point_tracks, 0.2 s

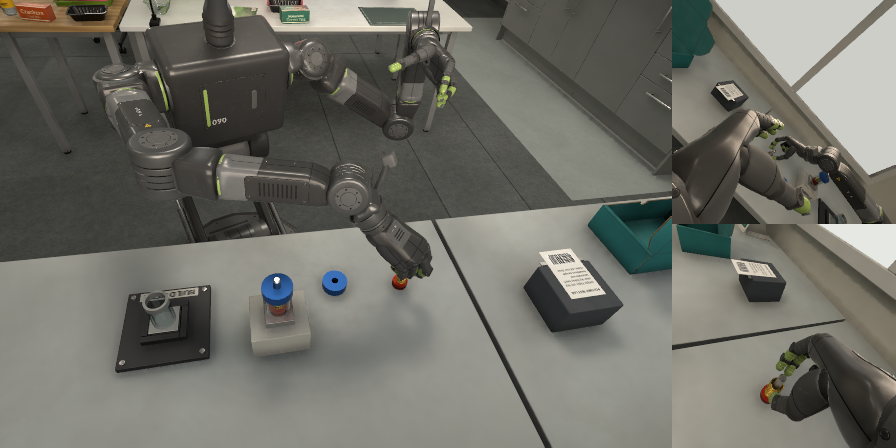R 136 74 758, 10 52 85, 83 42 -36, 31, tips 15 24 124, 24 70 125, 6 70 125, -10 40 66, -21 39 60. L 166 -292 784, -62 65 -45, -78 -53 31, 96, tips 15 12 123, 21 -106 124, 4 -106 125, -13 -107 122, -28 -104 102. Camera 668, 7 -69 -72
0: (407.8, 230.5, 0.656)
1: (393.0, 255.2, 0.768)
2: (416.1, 267.1, 0.749)
3: (0.015, 0.024, 0.124)
4: (0.024, 0.070, 0.125)
5: (0.006, 0.070, 0.125)
6: (-0.010, 0.040, 0.066)
7: (-0.021, 0.039, 0.060)
10: (446.4, 51.9, 0.838)
11: (393.4, 66.8, 0.802)
12: (442.3, 90.8, 0.766)
13: (0.015, 0.012, 0.123)
14: (0.021, -0.106, 0.124)
15: (0.004, -0.106, 0.125)
16: (-0.013, -0.107, 0.122)
17: (-0.028, -0.104, 0.102)

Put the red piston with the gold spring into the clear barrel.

0: (415.3, 221.7, 0.661)
1: (393.3, 254.2, 0.764)
2: (417.2, 265.3, 0.748)
4: (0.024, 0.069, 0.125)
10: (446.4, 51.8, 0.838)
11: (393.4, 66.8, 0.802)
12: (442.3, 90.7, 0.766)
